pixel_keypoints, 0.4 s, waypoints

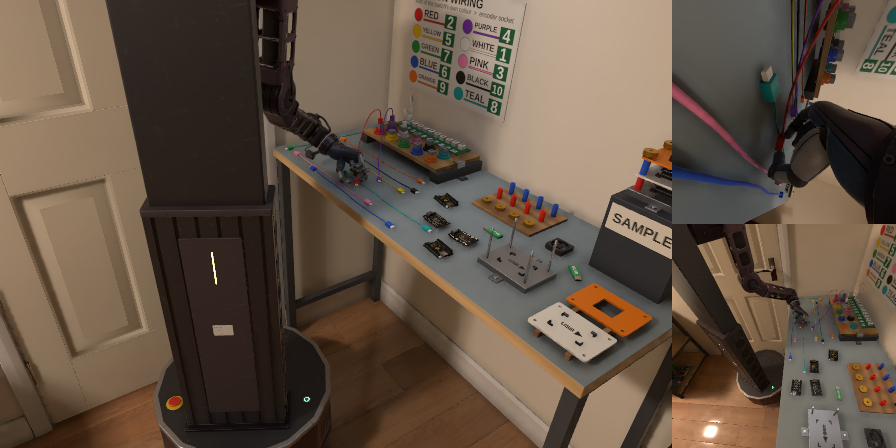R 55 -111 1383, 23 93 -28, 95 -15 26, 11, tips 15 23 90, 14 57 92, 6 37 62, -9 34 55, -18 33 50. Base. Camera 1446, 1 -85 -53

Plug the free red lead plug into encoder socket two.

R506381498511441499521438499t499500500i500500500m500499499r500500500l500500499 B500500500
